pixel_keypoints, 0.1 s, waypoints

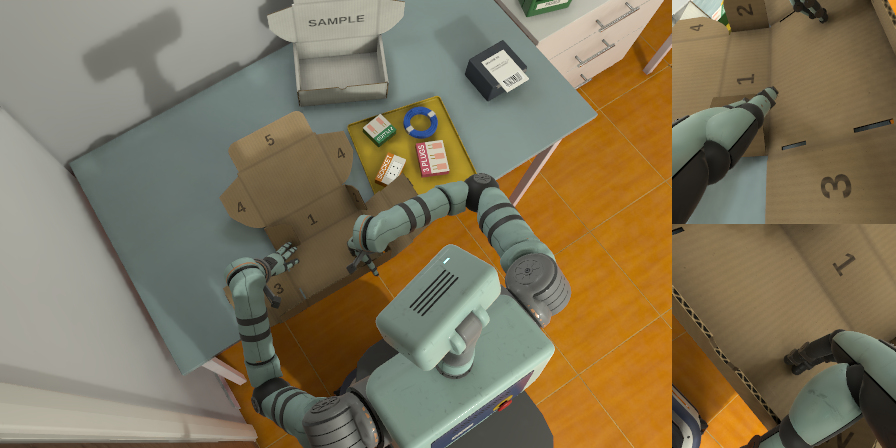R 73 96 1493, 32 65 69, -52 -49 70, 81, tips 13 -6 104, 17 89 104, 3 89 106. L -150 130 1485, -5 47 88, -46 78 -44, 25, tips 46 -87 63, 23 -121 81, 3 -128 86. Base. Camera 2256, -2 -34 -94

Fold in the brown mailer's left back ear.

R514511505539573503517542504t501501500i500501499m500507499 L441540508439582507446564506t500500500i500500500m501501500 B500500500
